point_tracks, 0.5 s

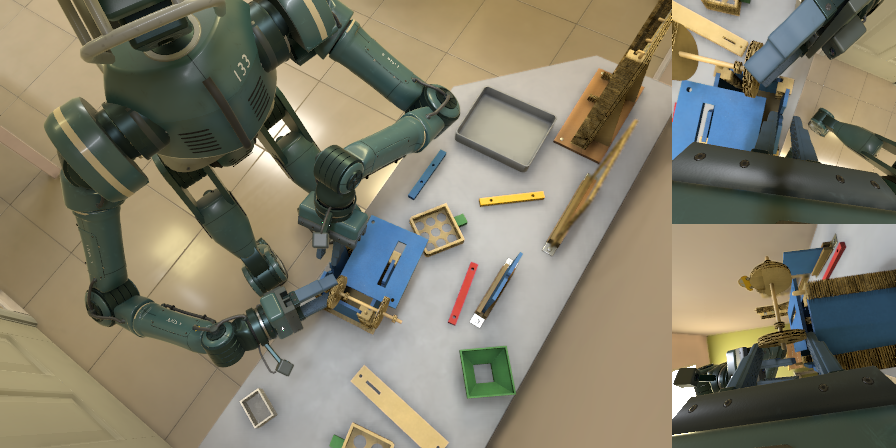R -9 117 887, 89 -43 17, 7 48 87, 61. L -14 57 916, -9 68 73, -88 -40 26, 20. Base. Camera 1045, -11 -35 -93
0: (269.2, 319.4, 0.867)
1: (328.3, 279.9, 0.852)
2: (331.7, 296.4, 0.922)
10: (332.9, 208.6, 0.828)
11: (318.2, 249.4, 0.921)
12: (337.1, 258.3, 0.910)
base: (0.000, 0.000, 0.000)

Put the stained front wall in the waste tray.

0: (271.3, 320.4, 0.878)
1: (330.1, 282.3, 0.868)
2: (332.3, 297.4, 0.933)
10: (336.9, 216.6, 0.853)
11: (321.5, 255.3, 0.946)
12: (339.9, 264.0, 0.936)
